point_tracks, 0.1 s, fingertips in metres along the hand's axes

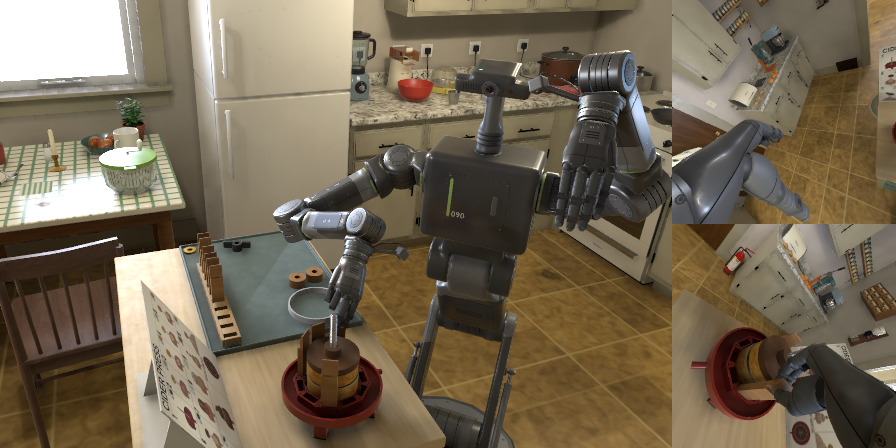R 9 216 1345, -35 86 37, -6 37 -93, 3, tips 15 39 124, 23 57 125, 6 56 125, -10 43 56, -22 42 51. L 377 -29 965, -3 89 46, 40 -42 82, 96, tips 15 12 123, 21 -106 124, 4 -106 125, -13 -107 122, -28 -104 102. Base. Camera 999, 3 -89 -46
0: (358.4, 274.4, 1.301)
1: (339.3, 315.5, 1.355)
2: (338.8, 320.6, 1.335)
3 thumb: (0.015, 0.039, 0.124)
4 index: (0.023, 0.057, 0.125)
5 middle: (0.006, 0.056, 0.125)
6 ring: (-0.010, 0.043, 0.056)
7 little: (-0.022, 0.042, 0.051)
10: (582.2, 134.8, 0.909)
11: (568.7, 191.7, 1.012)
12: (562.9, 219.6, 0.917)
13 thumb: (0.015, 0.012, 0.123)
14 index: (0.021, -0.106, 0.124)
15 middle: (0.004, -0.106, 0.125)
16 ring: (-0.013, -0.107, 0.122)
17 little: (-0.028, -0.104, 0.102)
base: (0.000, 0.000, 0.000)

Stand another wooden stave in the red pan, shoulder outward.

0: (353.9, 279.6, 1.289)
1: (336.6, 319.6, 1.349)
2: (336.2, 324.9, 1.330)
3 thumb: (0.016, 0.059, 0.115)
4 index: (0.022, 0.048, 0.121)
5 middle: (0.005, 0.045, 0.120)
10: (582.3, 134.7, 0.909)
11: (568.8, 191.6, 1.012)
12: (563.0, 219.4, 0.918)
